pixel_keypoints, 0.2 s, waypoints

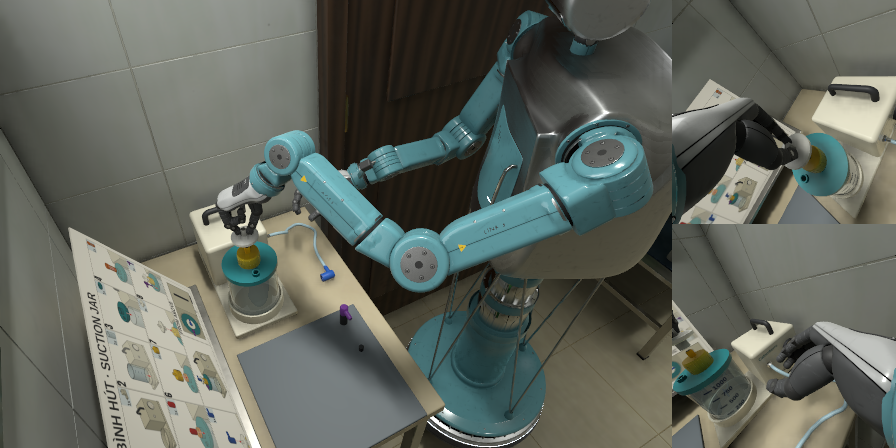R -73 -29 1118, -52 84 -14, -80 -43 42, 30, tips 15 24 124, 21 70 125, 4 70 126. L -184 10 937, -1 71 70, 100 -3 4, 0, tips 16 -36 124, 16 -58 126, 7 -44 63. Base. Camera 1687, 1 -71 -70

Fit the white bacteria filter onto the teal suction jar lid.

R495418500478488499460473502t500500500i500500500m500500500 L404448516413516514406515514t501493497i501507497m500500500 B500500500
